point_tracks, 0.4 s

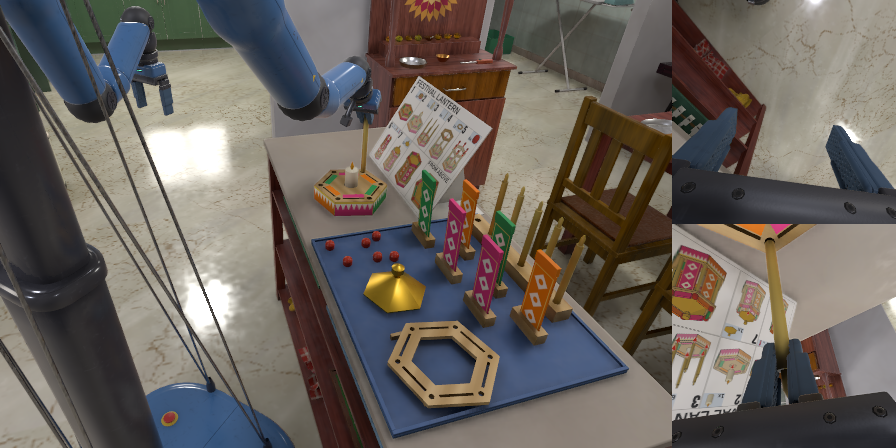R 89 -308 1330, 19 28 94, -94 -21 25, 13. L -515 -334 1305, -3 82 57, -87 -30 38, 94. Base. Camera 1535, 3 -82 -57
0: (359.9, 94.3, 1.217)
1: (371.3, 117.7, 1.326)
2: (360.2, 116.0, 1.334)
10: (145.0, 62.3, 1.236)
11: (139.6, 101.4, 1.326)
12: (168.6, 109.4, 1.283)
base: (0.000, 0.000, 0.000)

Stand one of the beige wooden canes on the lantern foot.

0: (359.3, 101.6, 1.228)
1: (368.4, 123.9, 1.338)
2: (361.8, 122.9, 1.343)
10: (145.0, 62.3, 1.235)
11: (139.6, 101.4, 1.326)
12: (168.6, 109.4, 1.283)
